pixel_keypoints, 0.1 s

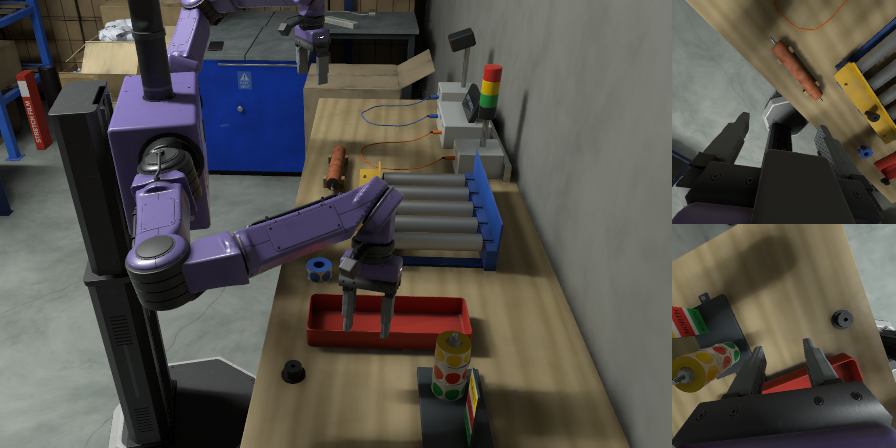R 52 170 999, -5 96 29, -96 -13 24, 53. L -63 -401 1593, 0 85 53, 53 45 -72, 94. Base. Camera 1649, 0 -85 -53

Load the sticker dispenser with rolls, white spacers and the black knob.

R486590510496693518468661544 L475207500486284500465267500 B500500500
